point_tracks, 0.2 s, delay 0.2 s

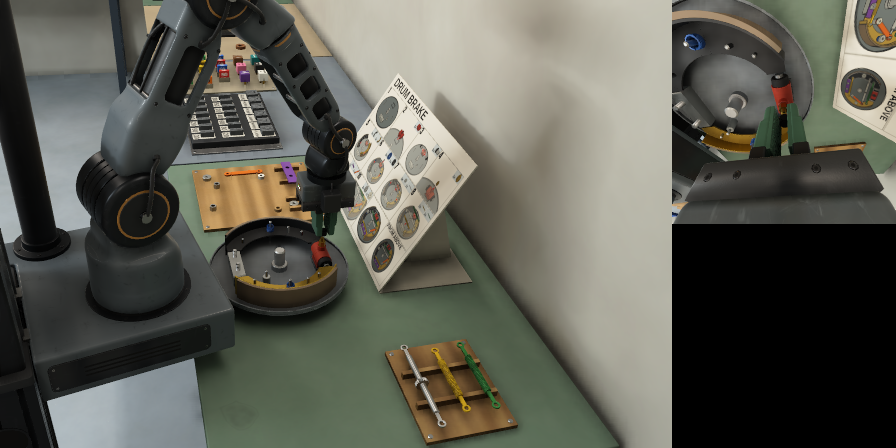R -24 2 1242, -7 83 56, 96 -10 26, 12. Base. Camera 807, 7 -83 -56
0: (326.0, 167.1, 1.175)
1: (313.8, 224.8, 1.238)
2: (330.4, 223.1, 1.246)
base: (0.000, 0.000, 0.000)

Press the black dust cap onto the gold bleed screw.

0: (325.3, 170.2, 1.178)
1: (316.1, 227.3, 1.242)
2: (326.7, 226.2, 1.247)
